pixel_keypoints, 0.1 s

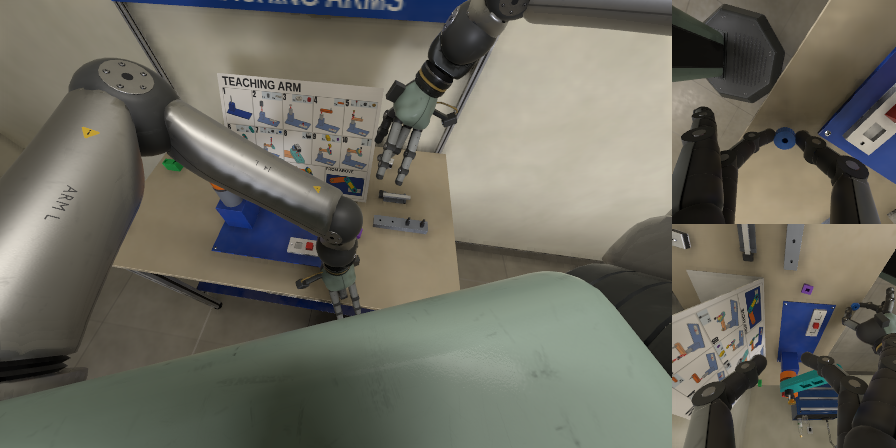R 103 -176 535, -41 46 79, 1 86 -50, 39, tips 0 -29 145, 23 103 129, 0 27 146, -23 103 129. L 2 157 631, 0 50 86, -36 -81 47, 21, tips 0 21 144, 23 -85 143, 0 -17 146, -23 -89 140. Base. Camera 1486, 0 -50 -86

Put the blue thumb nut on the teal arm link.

R580314500543368503546399497t500500500i500500500m500500500r500500500 L500561490498579486501592497t500494498i500496497m500510496r500504503 B500500500
